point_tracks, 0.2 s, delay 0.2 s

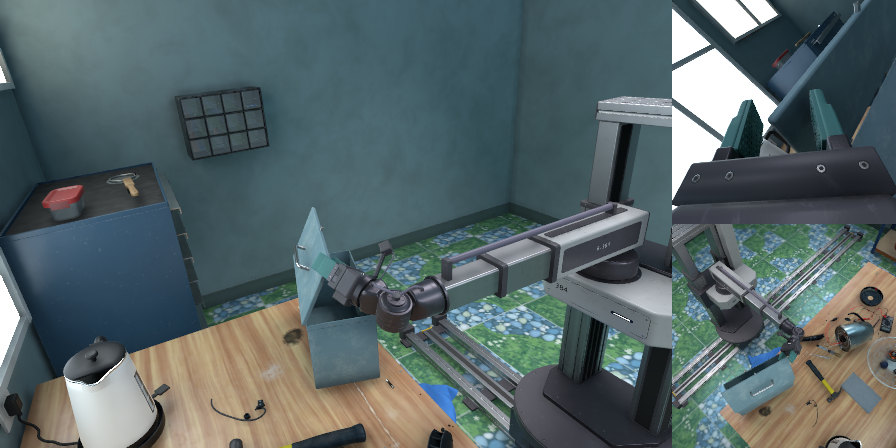R -20 90 931, -73 -45 51, 46 23 86, 50. Base. Camera 774, -9 -92 -39
0: (368.1, 292.9, 0.870)
1: (318.1, 261.4, 0.901)
2: (333.4, 266.1, 0.962)
base: (0.000, 0.000, 0.000)

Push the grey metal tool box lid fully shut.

0: (384.2, 285.1, 0.894)
1: (332.5, 256.9, 0.912)
2: (340.4, 267.0, 0.974)
